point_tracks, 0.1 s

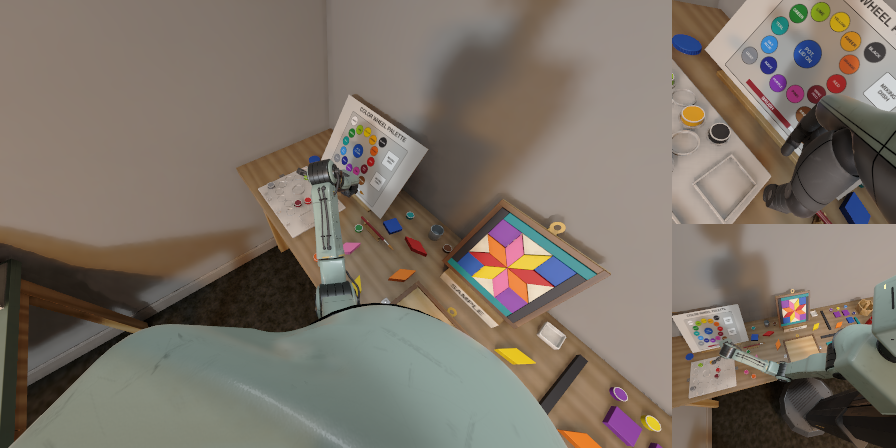R 18 -102 908, -1 56 83, 59 -67 45, 27, tips 20 24 149, 20 88 150, 8 52 88, -13 49 79. Base. Camera 765, 0 -57 -82
0: (340.7, 173.3, 0.809)
1: (336.2, 200.1, 0.898)
2: (343.4, 192.5, 0.919)
3: (0.020, 0.024, 0.149)
4: (0.020, 0.088, 0.150)
5: (0.008, 0.052, 0.088)
6: (-0.013, 0.049, 0.079)
base: (0.000, 0.000, 0.000)

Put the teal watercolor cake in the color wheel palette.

0: (354.6, 183.0, 0.784)
1: (348.5, 209.8, 0.873)
2: (356.3, 202.2, 0.893)
3: (0.020, 0.025, 0.149)
4: (0.019, 0.088, 0.150)
5: (0.007, 0.053, 0.089)
6: (-0.013, 0.048, 0.079)
